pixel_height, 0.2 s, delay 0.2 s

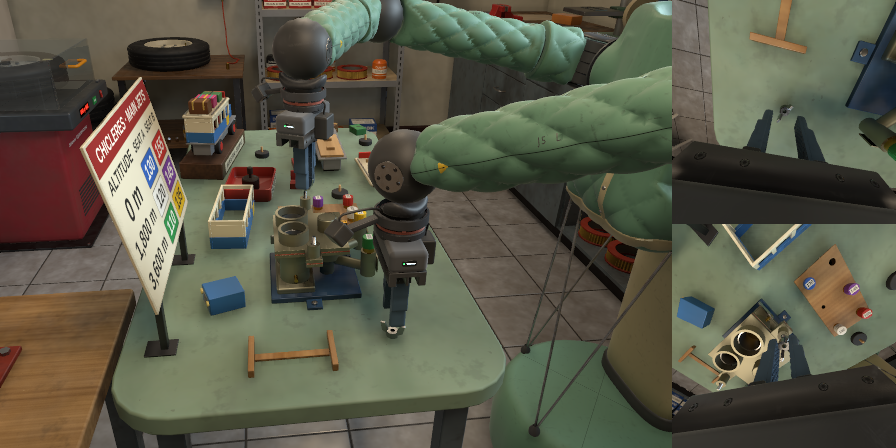R -47 355 836, 0 100 0, 34 0 94, 15. L 84 449 608, 0 100 -1, -12 1 99, 32. Base. Camera 496, 1 46 89, 100 -1 0

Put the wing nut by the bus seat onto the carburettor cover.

R304178141500500500485 L392307047 B500500500
